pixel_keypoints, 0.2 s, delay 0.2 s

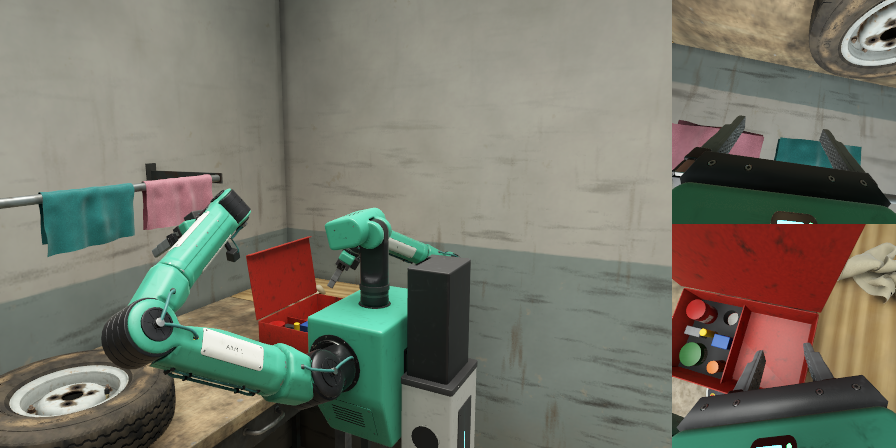R -10 196 1794, -49 84 23, 17 -17 97, 56. L -387 55 1281, -72 42 55, -53 16 -83, 110. Base. Camera 656, -2 -98 -17

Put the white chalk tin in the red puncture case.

R520532542501577550509568546 L371502500320541500362525500 B500500500
